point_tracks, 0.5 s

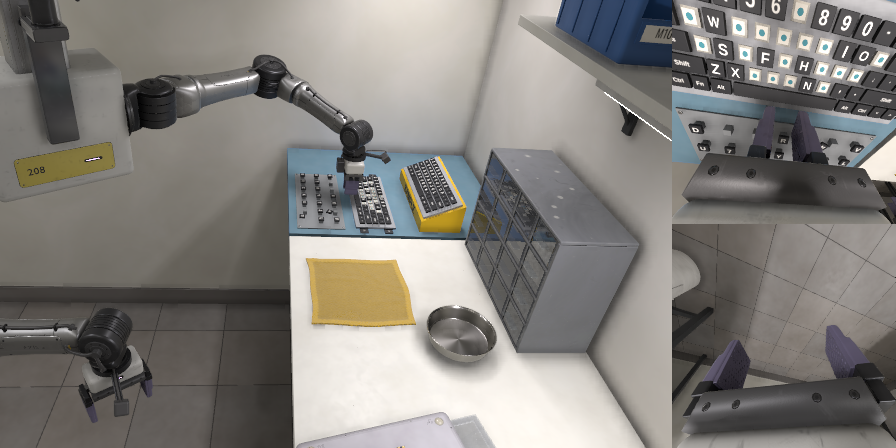R -422 340 1038, -9 83 56, -79 28 -55, 94. L 44 -110 1609, -8 83 56, 9 56 -82, 24. Camera 1591, 9 -83 -55
0: (109.5, 355.2, 0.971)
1: (147.1, 384.6, 1.069)
2: (87.8, 411.6, 1.007)
10: (353.6, 150.7, 1.542)
11: (350.2, 190.3, 1.591)
12: (348.6, 182.9, 1.627)

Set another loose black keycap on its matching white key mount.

0: (109.4, 355.4, 0.971)
1: (147.0, 384.9, 1.069)
2: (87.7, 411.8, 1.007)
10: (336.3, 155.5, 1.536)
11: (333.4, 195.1, 1.584)
12: (332.2, 187.6, 1.621)
